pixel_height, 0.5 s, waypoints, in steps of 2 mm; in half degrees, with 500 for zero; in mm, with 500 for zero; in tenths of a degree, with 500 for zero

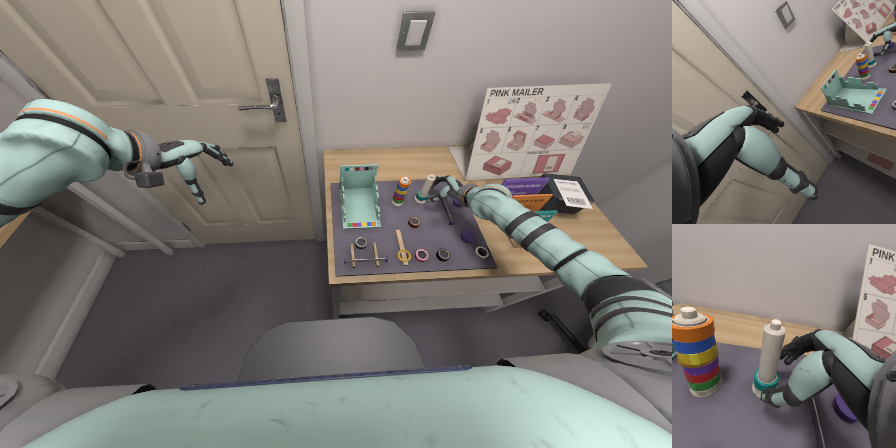R 317 570 486, -52 82 25, 29 -11 95, 46, tips 12 10 104, 20 68 105, 5 70 105. L -243 335 317, 19 98 4, -30 10 -95, 81, tips 13 10 103, 18 -89 104, 3 -90 105. Base. Camera 1433, 0 84 53, 100 0 0

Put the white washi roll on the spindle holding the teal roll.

R481235434482492479502t500499500i500502500m500501500 L214179549 B500500500
